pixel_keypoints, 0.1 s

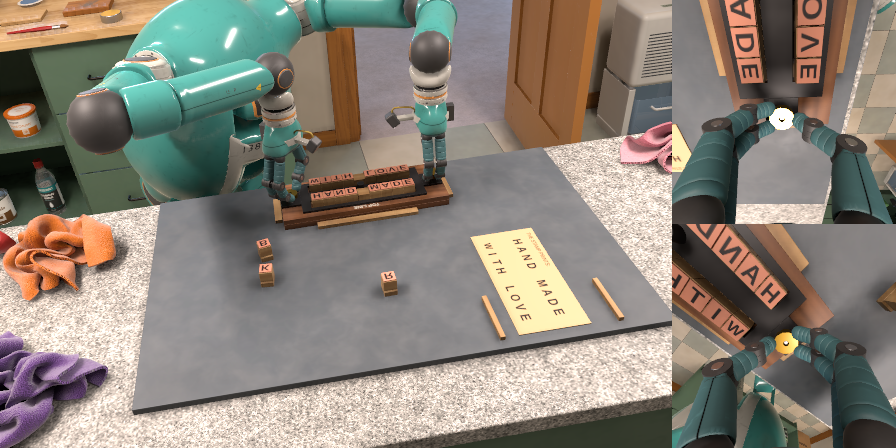R -86 -65 1250, 9 80 59, -53 54 -65, 18, tips 0 -17 145, 12 17 146, -12 18 146. L 183 -107 1270, 9 80 59, -6 -58 81, 17, tips 0 17 145, 12 -17 147, -12 -17 146. Base. Camera 1605, -9 -80 -60

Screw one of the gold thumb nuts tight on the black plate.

R445364500457442496450452503t500501499i500500500m500500499 L593332500592412496595421504t500500500i500500500m500500500 B500500500
